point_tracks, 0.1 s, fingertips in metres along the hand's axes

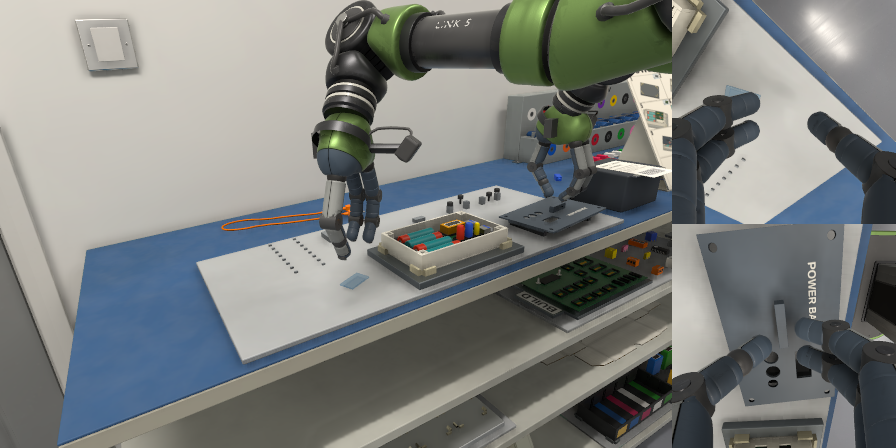R 405 -61 746, 10 94 32, 54 21 -81, 17, tips 0 -18 145, 12 16 146, -12 16 146. L 20 18 516, 7 93 36, -44 35 -83, 35, tips 0 26 146, 12 -26 146, -12 -25 147. Base. Camera 308, -7 -93 -36
0: (562.0, 122.3, 0.708)
1: (547.4, 188.0, 0.761)
2: (567.4, 191.0, 0.731)
3 thumb: (0.000, -0.018, 0.145)
4 index: (0.012, 0.016, 0.146)
5 middle: (-0.012, 0.016, 0.146)
10: (345.1, 141.7, 0.473)
11: (341.8, 245.7, 0.493)
12: (359.5, 229.1, 0.538)
13 thumb: (0.000, 0.026, 0.146)
14 index: (0.012, -0.026, 0.146)
15 middle: (-0.012, -0.025, 0.147)
base: (0.000, 0.000, 0.000)

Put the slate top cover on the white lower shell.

0: (561.7, 126.3, 0.711)
1: (547.2, 191.4, 0.764)
2: (567.0, 194.5, 0.734)
10: (345.2, 141.8, 0.473)
11: (341.7, 245.7, 0.494)
12: (359.4, 229.2, 0.539)
13 thumb: (0.000, 0.026, 0.145)
15 middle: (-0.012, -0.026, 0.147)
